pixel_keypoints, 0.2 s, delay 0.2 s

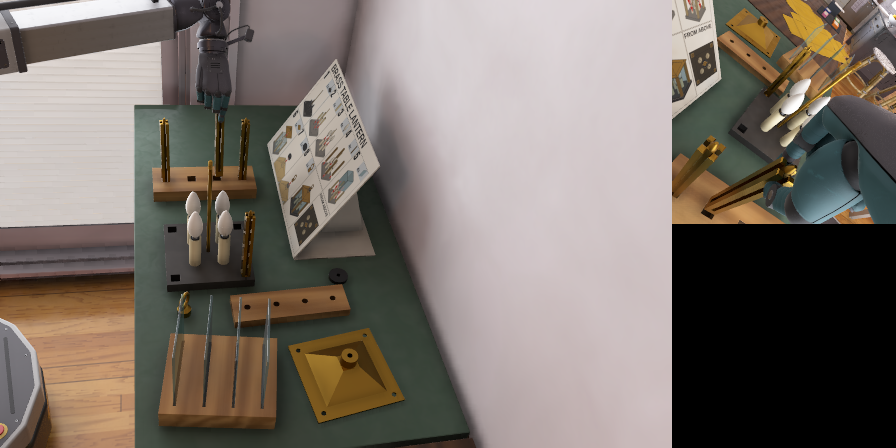R -267 -254 1554, -15 73 67, 22 69 -69, 0, tips 15 34 122, 16 62 122, 7 32 76, -8 29 69, -16 30 60. Base. Camera 1906, 15 -73 -67

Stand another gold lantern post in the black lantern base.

R395270456t501512495i502488497m500499495r500500496l500501498 B500500500
